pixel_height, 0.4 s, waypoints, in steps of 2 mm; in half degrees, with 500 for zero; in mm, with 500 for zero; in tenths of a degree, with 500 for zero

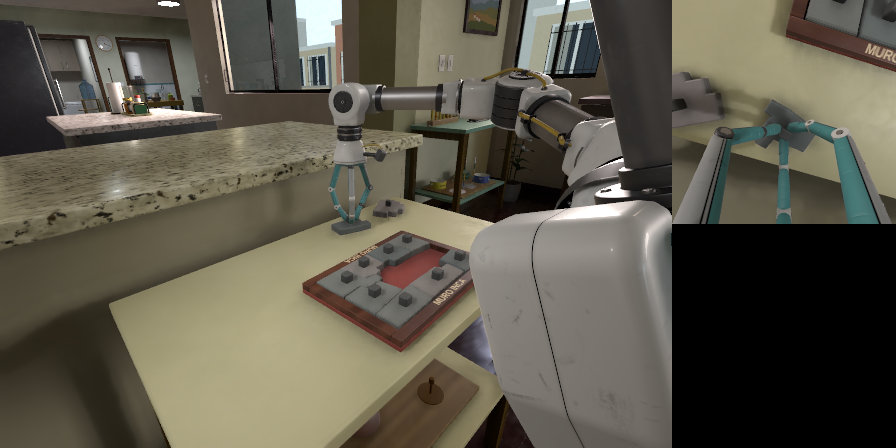R 29 333 823, 0 100 0, -86 0 -50, 13, tips 0 -11 199, 12 6 199, -13 7 199. Base. Camera 1104, -1 39 92, 100 4 0

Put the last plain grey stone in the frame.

R350215388500500500487t500510497i486492495m514492495 B500500500
